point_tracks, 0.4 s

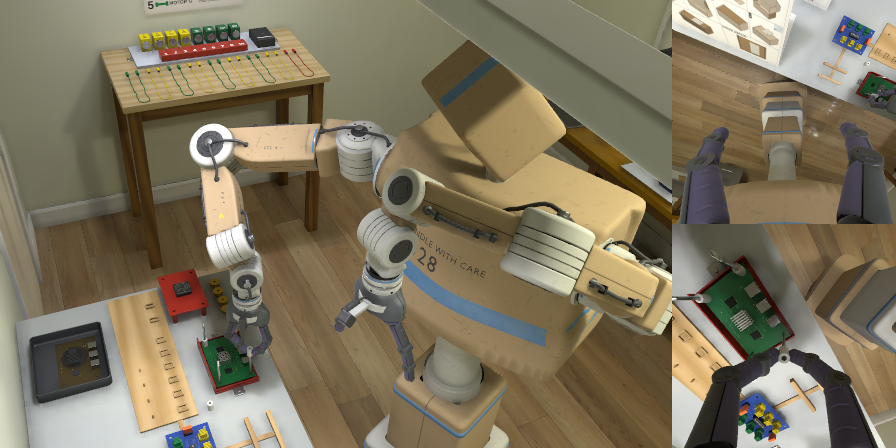R -190 275 1523, -5 78 63, 98 16 -12, 7, tips 0 -12 145, 0 12 146. L 62 203 1132, -5 78 62, -74 -45 50, 126, tips 0 75 146, 0 -74 147. Base. Camera 2095, 5 -78 -62
0: (246.9, 309.9, 1.447)
1: (242.7, 347.0, 1.524)
2: (254.5, 349.2, 1.521)
3: (0.000, -0.012, 0.145)
4: (0.000, 0.012, 0.146)
10: (379.2, 294.9, 1.057)
11: (339.5, 324.1, 1.169)
12: (408.2, 372.3, 1.095)
13: (0.000, 0.075, 0.146)
14: (0.000, -0.074, 0.147)
base: (0.000, 0.000, 0.000)

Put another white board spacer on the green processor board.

0: (247.0, 312.9, 1.453)
1: (244.3, 350.0, 1.530)
2: (253.0, 351.6, 1.527)
3: (0.000, -0.002, 0.141)
4: (0.000, -0.002, 0.140)
